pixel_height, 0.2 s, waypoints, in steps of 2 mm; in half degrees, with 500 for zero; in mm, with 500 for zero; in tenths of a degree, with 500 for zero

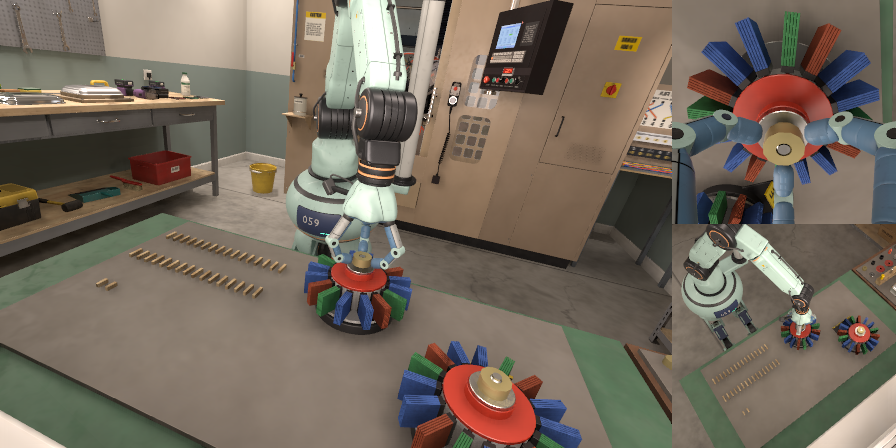R 80 296 525, 0 100 0, 92 0 39, 39, tips 0 -28 132, 24 13 132, -24 14 132. Base. Camera 1208, 5 40 92, 99 -11 0

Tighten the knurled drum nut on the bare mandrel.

R361260456500443500499t500500500i500500500m500500500 B500500500
